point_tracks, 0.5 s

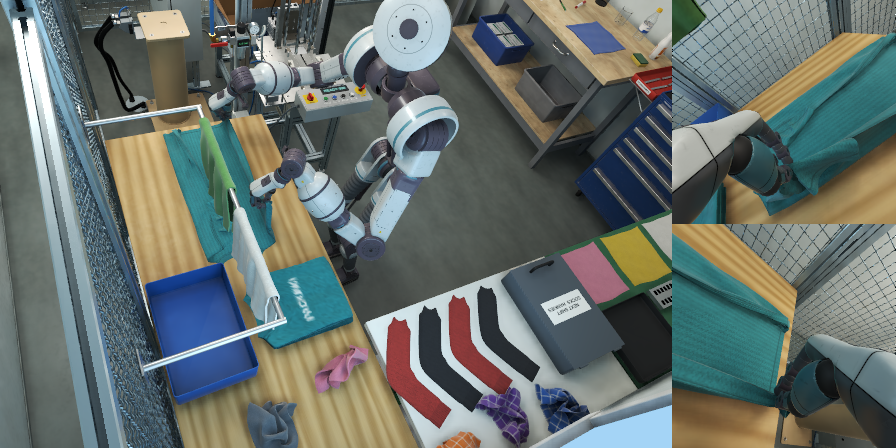R -498 -479 2127, -5 32 95, -99 9 -8, 0, tips 21 48 154, 30 62 155, 5 61 154. L -280 -88 1859, -7 51 86, 94 -26 23, 0, tips 23 -53 151, 32 -71 155, 6 -64 152. Base. Camera 1669, 19 -54 -82
0: (217.8, 99.8, 2.013)
1: (225.0, 114.9, 2.128)
2: (220.4, 115.2, 2.126)
3: (0.021, 0.048, 0.154)
4: (0.030, 0.062, 0.155)
5: (0.005, 0.061, 0.154)
10: (260.9, 182.3, 1.756)
11: (265.4, 199.6, 1.862)
12: (260.4, 200.9, 1.857)
13: (0.023, -0.053, 0.151)
14: (0.032, -0.071, 0.155)
15: (0.006, -0.064, 0.152)
base: (0.000, 0.000, 0.000)

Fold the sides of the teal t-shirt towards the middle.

0: (215.6, 100.4, 2.011)
1: (223.2, 115.2, 2.125)
2: (218.6, 115.6, 2.124)
3: (0.025, 0.084, 0.138)
4: (0.028, 0.039, 0.144)
5: (0.006, 0.051, 0.149)
10: (257.5, 183.2, 1.753)
11: (262.5, 200.5, 1.858)
12: (257.5, 201.9, 1.853)
13: (0.025, -0.077, 0.140)
14: (0.029, -0.050, 0.145)
15: (0.006, -0.060, 0.150)
